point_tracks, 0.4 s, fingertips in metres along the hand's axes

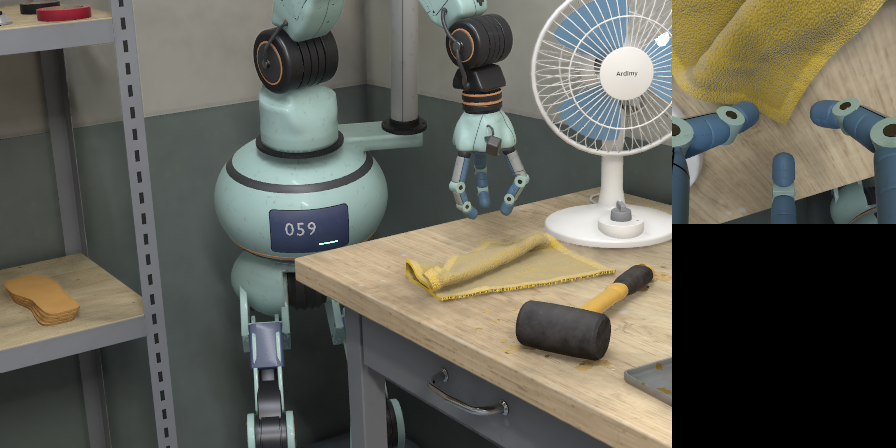R 232 -29 1692, 9 95 30, -88 -7 47, 42, tips 0 -29 146, 26 15 147, -25 14 146. Camera 1337, -5 -96 -28
0: (482.5, 127.7, 1.656)
1: (505.7, 205.3, 1.678)
2: (467.4, 202.9, 1.707)
3 thumb: (0.000, -0.029, 0.146)
4 index: (0.026, 0.015, 0.147)
5 middle: (-0.025, 0.014, 0.146)

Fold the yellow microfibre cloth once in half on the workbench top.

0: (484.5, 133.4, 1.661)
1: (507.0, 211.1, 1.681)
2: (468.6, 208.5, 1.710)
4 index: (0.025, 0.015, 0.147)
5 middle: (-0.026, 0.015, 0.146)
